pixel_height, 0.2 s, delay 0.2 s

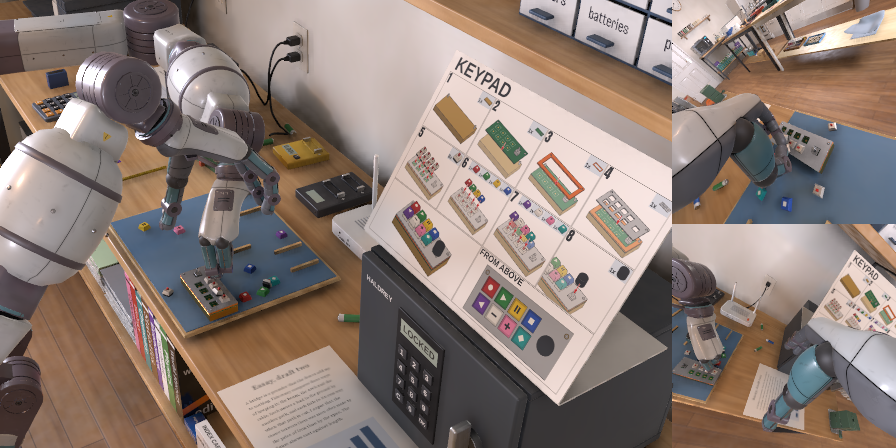R -163 678 1009, 0 100 0, 92 0 40, 119, tips 21 -14 152, 30 130 154, 6 130 155. L -195 945 1204, 0 100 0, 5 0 100, 0, tips 24 -49 133, 28 -67 135, 9 -56 81. Camera 1018, 1 57 82, 100 -1 0

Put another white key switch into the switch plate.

R216207340 L208271075501551501500t500496498i500504498m500500499
